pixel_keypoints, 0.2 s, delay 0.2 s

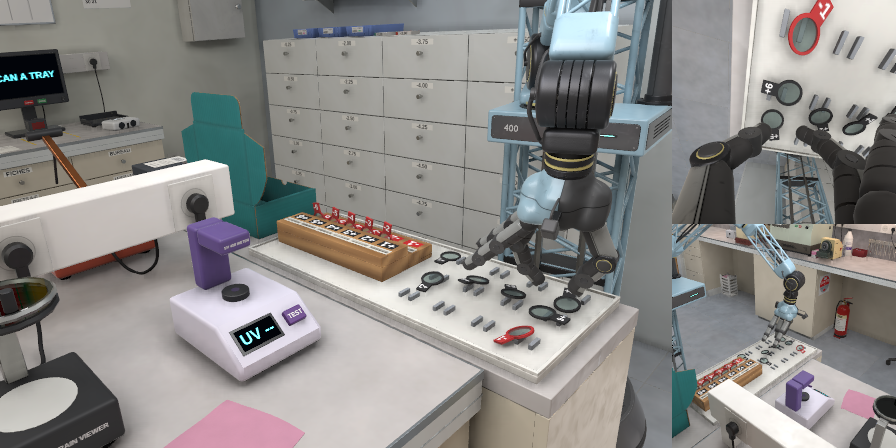R 327 78 792, 13 85 51, -82 -19 53, 32, tips 0 -29 176, 30 123 159, 0 27 178, -30 122 159. Camera 430, -5 -94 -35

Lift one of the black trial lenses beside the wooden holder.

R733488487748596491707583494t500500500i500502499m500501500r500503497
